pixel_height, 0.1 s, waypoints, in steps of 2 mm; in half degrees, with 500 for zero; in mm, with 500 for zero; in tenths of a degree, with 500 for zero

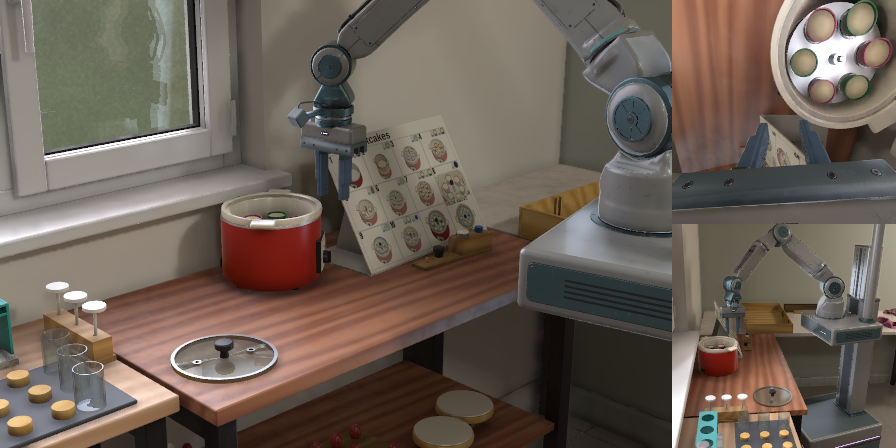R -7 503 1756, -1 100 0, -79 -1 61, 36. Base. Camera 1343, 0 31 95, 100 1 0

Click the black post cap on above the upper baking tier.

R385208401500555500500 B500500500
